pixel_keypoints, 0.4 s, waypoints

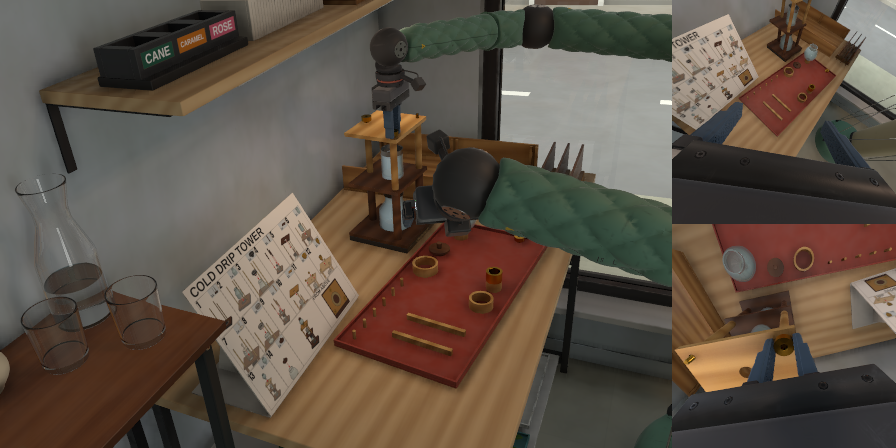R 141 -231 1608, 9 87 49, -50 46 -73, 26. L 172 -12 1013, 3 19 98, 100 -9 -2, 110. Camera 927, -9 -87 -49

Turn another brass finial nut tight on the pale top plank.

R553290500560354503550367497 L619462500
